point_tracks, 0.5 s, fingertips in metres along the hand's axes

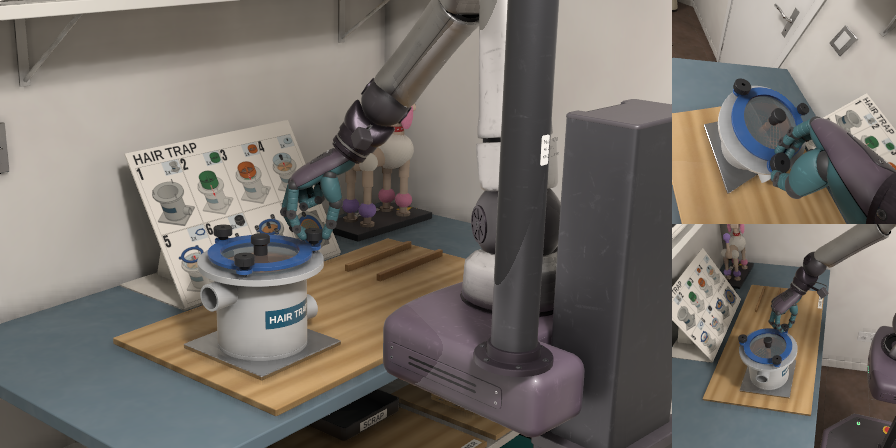R -36 11 1617, 1 96 29, -99 -3 12, 21, tips 15 28 124, 24 63 125, 6 65 124, -11 43 56, -22 41 51. Base. Camera 685, 0 -96 -29
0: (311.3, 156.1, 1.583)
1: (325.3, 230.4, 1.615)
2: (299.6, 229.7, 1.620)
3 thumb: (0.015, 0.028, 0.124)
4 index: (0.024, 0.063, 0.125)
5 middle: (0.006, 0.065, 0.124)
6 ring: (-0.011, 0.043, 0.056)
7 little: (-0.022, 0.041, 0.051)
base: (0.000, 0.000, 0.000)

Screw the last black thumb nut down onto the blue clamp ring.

0: (312.5, 157.2, 1.583)
1: (319.3, 232.6, 1.609)
2: (307.0, 229.5, 1.625)
3 thumb: (0.018, 0.043, 0.120)
4 index: (0.023, 0.056, 0.123)
5 middle: (0.005, 0.059, 0.123)
7 little: (-0.021, 0.041, 0.052)
